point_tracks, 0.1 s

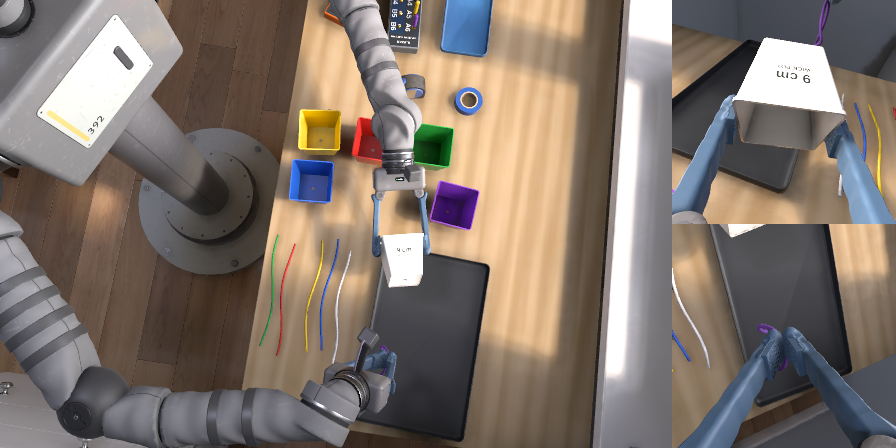R 90 248 984, 43 -7 90, 90 17 -41, 0. L 131 47 1094, 5 99 16, -100 6 0, 83. Camera 1211, 0 -16 -99
0: (359.3, 381.6, 0.876)
1: (379.7, 358.3, 0.988)
2: (390.0, 361.3, 0.980)
10: (397.8, 187.1, 1.074)
11: (374.4, 247.8, 1.094)
12: (425.5, 245.0, 1.094)

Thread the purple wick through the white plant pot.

0: (359.3, 381.5, 0.876)
1: (379.7, 358.2, 0.988)
2: (390.0, 361.3, 0.980)
10: (389.7, 186.3, 1.072)
11: (376.1, 249.3, 1.088)
12: (421.9, 241.1, 1.090)
